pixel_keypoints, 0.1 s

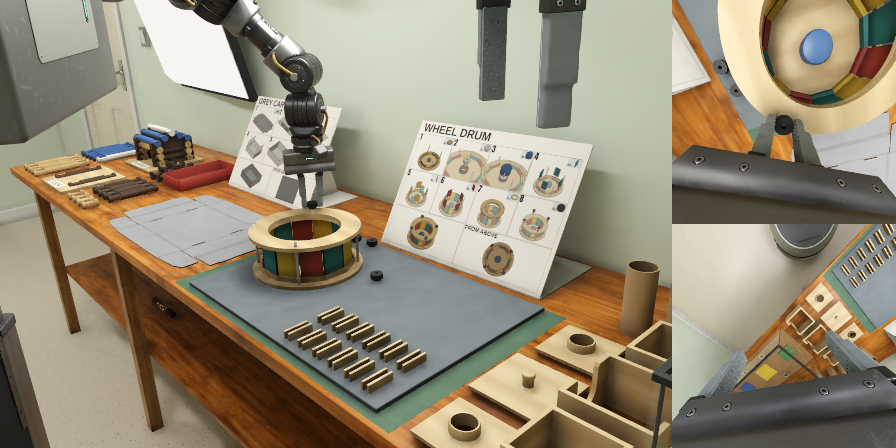R 139 -97 459, 6 93 35, -10 -35 93, 110. L -54 -51 1373, 6 93 35, -99 11 -11, 24. Base. Camera 552, -6 -93 -35

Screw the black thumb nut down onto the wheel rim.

R688097501 L471389500464466504487465497 B500500500
